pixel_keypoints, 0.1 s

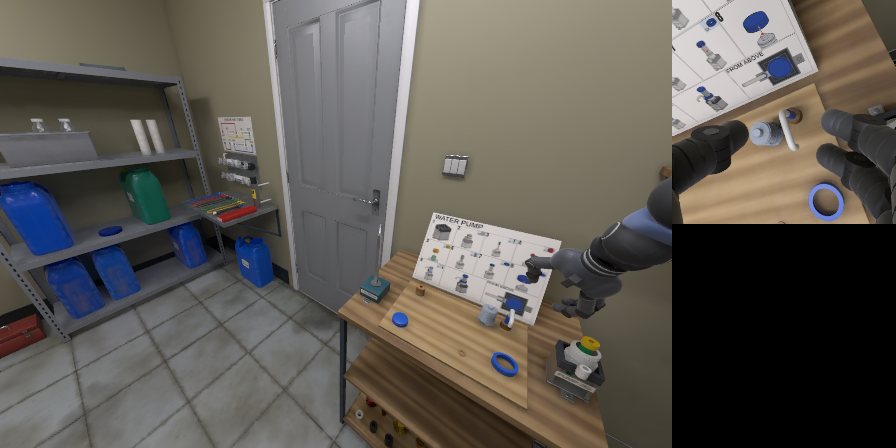R 555 173 584, 21 54 81, 46 68 -57, 55, tips 0 -40 176, 15 38 178, -15 38 178. Base. Camera 640, -1 -91 -42

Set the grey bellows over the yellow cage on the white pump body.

R713577581679575570697619573t500499500i500501500m500500500 B500500500
